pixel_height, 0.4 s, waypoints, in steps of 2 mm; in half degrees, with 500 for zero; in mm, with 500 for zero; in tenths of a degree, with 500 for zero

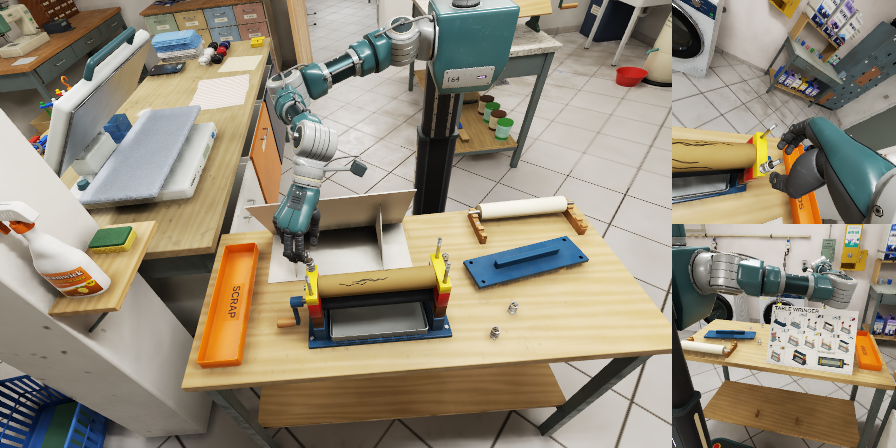R -115 545 475, -2 100 -5, -46 -5 -89, 34, tips 15 22 125, 23 71 125, 6 71 125, -10 40 66, -21 40 59. Base. Camera 1630, -7 71 70, 100 10 0

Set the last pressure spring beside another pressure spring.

R310261521500500500499t500500500i500500500m500500500r500500499l500500500 B500500500
